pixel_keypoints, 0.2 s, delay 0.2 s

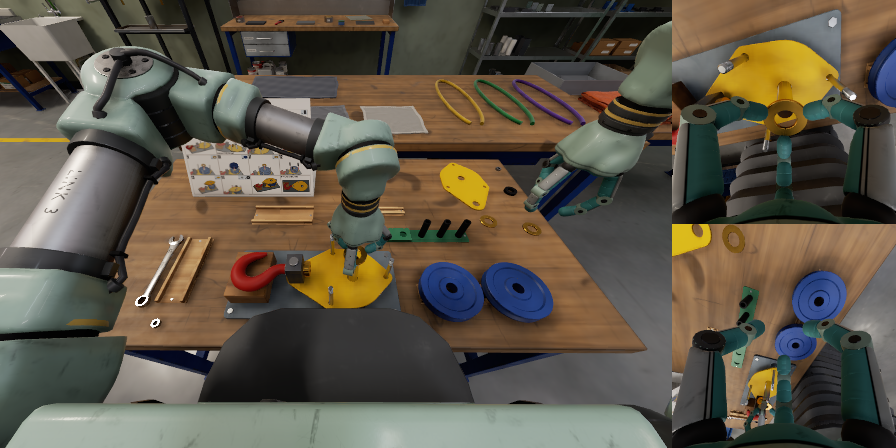R 406 -44 433, 0 64 77, -18 76 -63, 50, tips 0 -33 147, 28 17 146, -28 16 147. L 39 65 475, 1 64 77, 97 -20 16, 42, tips 0 31 133, 24 -14 133, -25 -14 133. Base. Head 0 50. Camera 1360, 0 -64 -77

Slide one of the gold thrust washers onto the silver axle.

R764380500700446504717486495i500500500m500500500 L520499529527548521506555526t500482490i478514484m522515483 B500500500
